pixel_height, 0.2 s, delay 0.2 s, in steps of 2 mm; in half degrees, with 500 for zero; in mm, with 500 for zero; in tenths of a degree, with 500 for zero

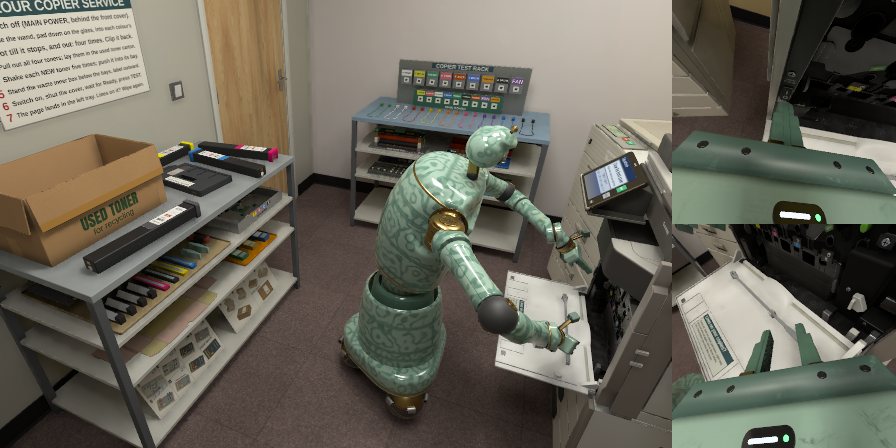R 740 997 974, 68 56 48, 57 1 -82, 32. L 1009 1003 1348, 70 65 -31, -40 0 -91, 0. Base. Camera 1629, 0 50 86, 100 0 0

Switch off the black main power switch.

R569341307500467499500 L591270313500500500500 B500500500
